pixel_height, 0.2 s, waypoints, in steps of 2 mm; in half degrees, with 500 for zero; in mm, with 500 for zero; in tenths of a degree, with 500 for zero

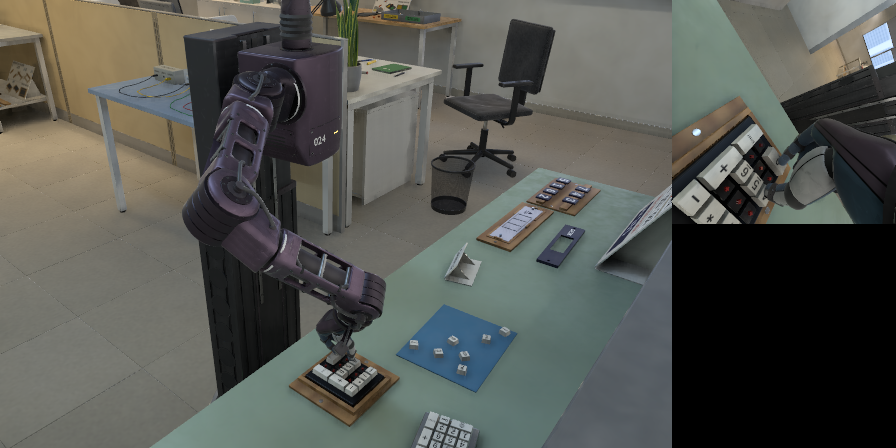R 16 691 801, 28 95 16, -76 12 63, 14, tips 12 20 105, 13 57 105, 6 37 62, -8 34 55, -18 33 50. Base. Camera 1502, 0 47 88, 100 -1 0

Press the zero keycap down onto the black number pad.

R341354402500500500501t500499500i500500500m500500500r500500500l500500500 B500500500
